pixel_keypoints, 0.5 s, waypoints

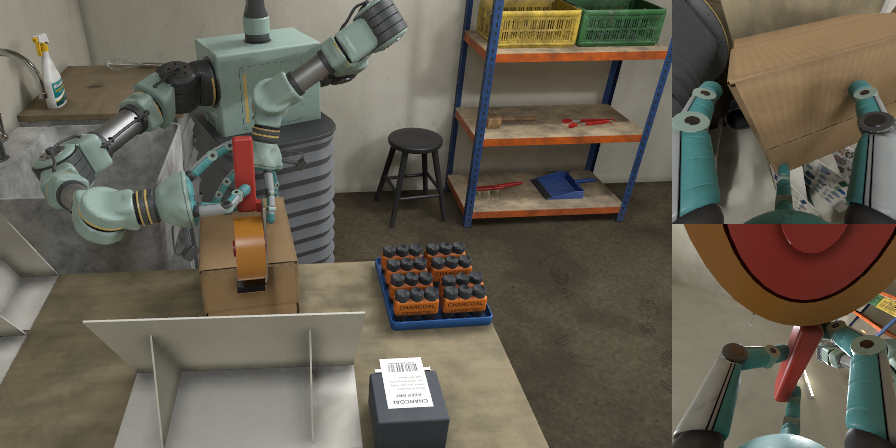R -151 -60 992, 96 -20 18, -26 -59 76, 68, tips 0 0 137, 39 20 146, -60 55 146. L -183 -37 1302, -18 96 22, 53 28 -80, 142, tips 0 84 146, 71 -41 147, -73 -43 146. Base. Camera 1695, 0 -85 -53

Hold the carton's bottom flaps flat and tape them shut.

R340423517413418521405393523t500521480i488486496m497482504 L426400502434493508406464503t500486504i500500500m520508506 B500500500
